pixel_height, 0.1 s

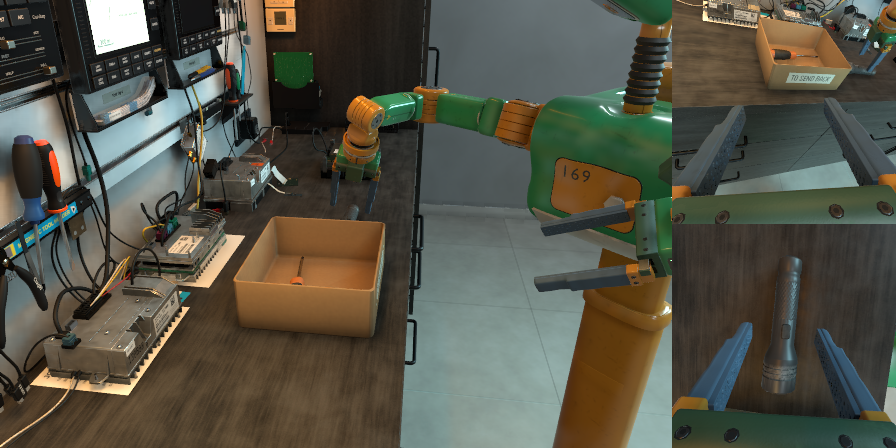R 26 449 1032, -11 93 36, 97 18 -17, 64. L 255 316 562, -77 43 47, 34 -35 87, 80. Camera 519, -1 43 90, 100 1 0

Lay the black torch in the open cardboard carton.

R349207058499500500491 L548253204500500500500
